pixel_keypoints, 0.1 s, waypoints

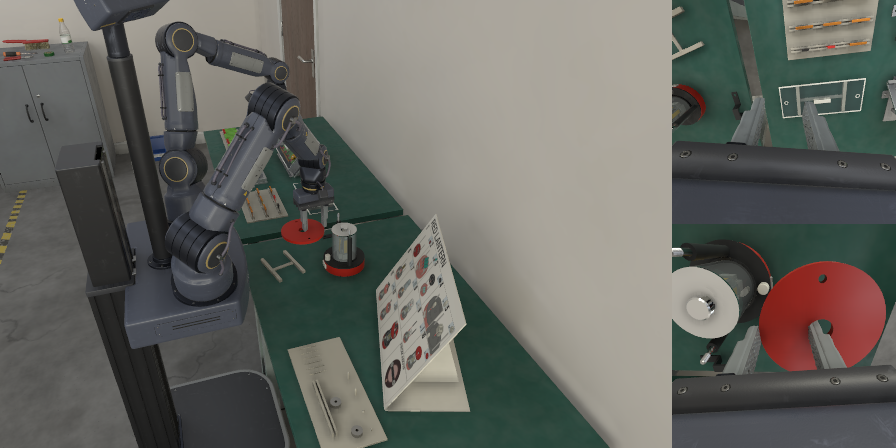R -64 2 1557, 0 85 53, -91 23 -35, 50. L -182 -282 1719, 1 85 53, -12 -52 84, 40. Base. Camera 983, -1 -85 -53

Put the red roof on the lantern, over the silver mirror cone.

R493430479503482477484488482 L441319500444366500444377500 B500500500
